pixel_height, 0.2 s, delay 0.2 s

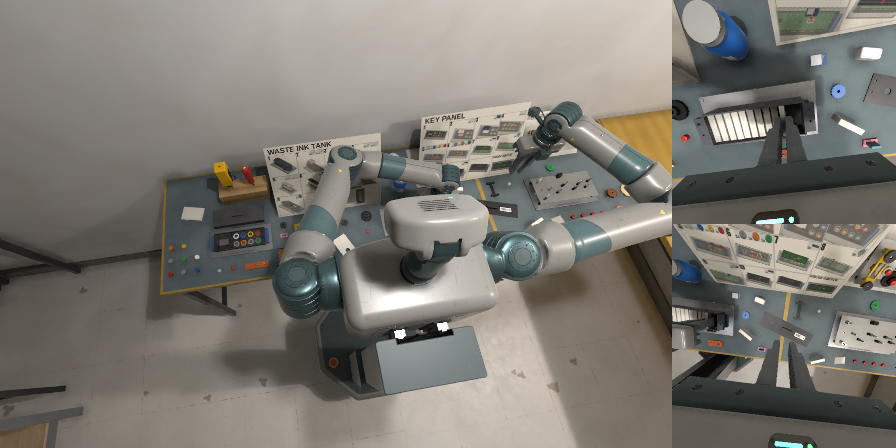R 606 1004 611, 0 100 0, 99 0 16, 16. L 347 1205 544, -1 100 0, 99 1 16, 8. Base. Camera 1265, -1 92 38, 100 1 0

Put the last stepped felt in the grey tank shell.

R515168262 L426211059500500500510 B500500500
